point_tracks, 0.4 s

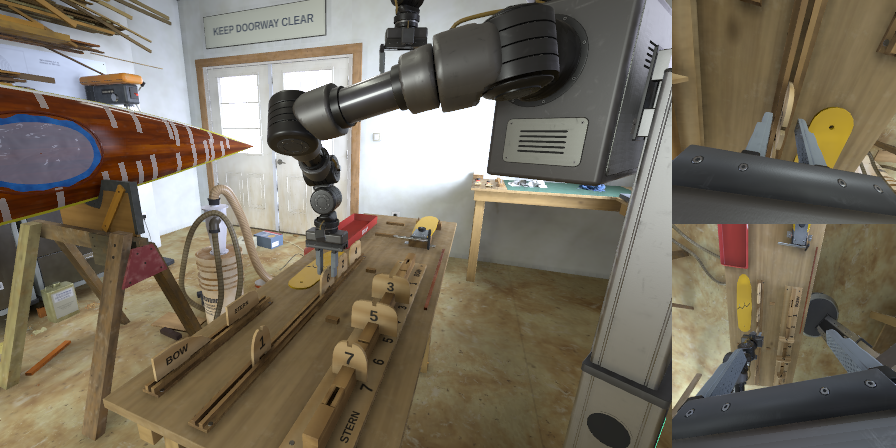R 193 -420 933, 0 96 28, 100 1 -4, 110. L -25 134 935, 0 96 27, -92 -10 37, 32. Base. Camera 455, 0 -96 -28
0: (405.1, 28.9, 0.900)
1: (379.7, 76.3, 0.936)
2: (425.6, 76.0, 0.930)
10: (325.8, 229.9, 0.902)
11: (318.0, 268.5, 0.944)
12: (334.4, 271.4, 0.925)
base: (0.000, 0.000, 0.000)

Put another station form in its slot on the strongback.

0: (405.2, 28.9, 0.900)
1: (379.9, 76.3, 0.936)
2: (425.7, 76.0, 0.930)
10: (326.1, 231.8, 0.903)
11: (318.3, 270.3, 0.945)
12: (334.7, 273.2, 0.926)
